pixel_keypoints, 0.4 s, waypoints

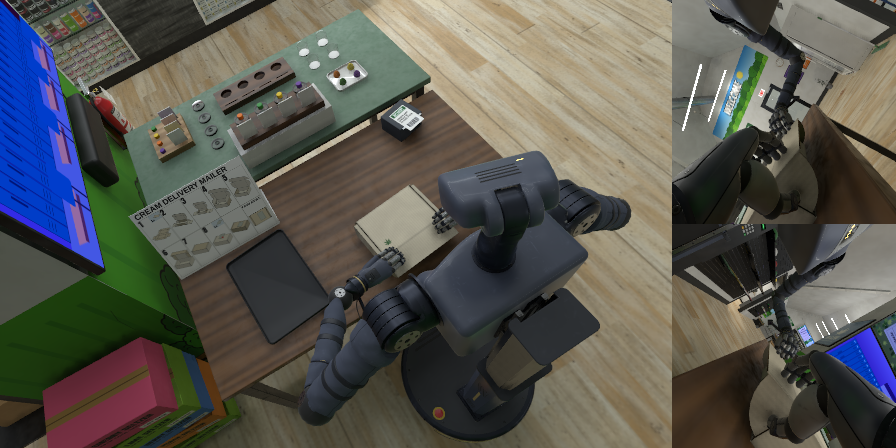R 360 4 1361, -54 48 69, -61 34 -72, 56, tips 14 14 124, 21 86 125, 4 84 125, -12 84 122, -28 86 109. L 182 131 1332, 46 -23 86, -66 55 50, 54, tips 14 -16 124, 21 -86 125, 4 -83 125, -12 -84 122, -27 -86 109. Base. Camera 2111, -19 -47 -86

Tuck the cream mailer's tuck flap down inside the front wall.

R636475501611494500603505506t501497500i500492500m499499500r500500500l500501500 L542579501545568503564549500t501504501i501507500m500500501r500500500l500500500 B500500500
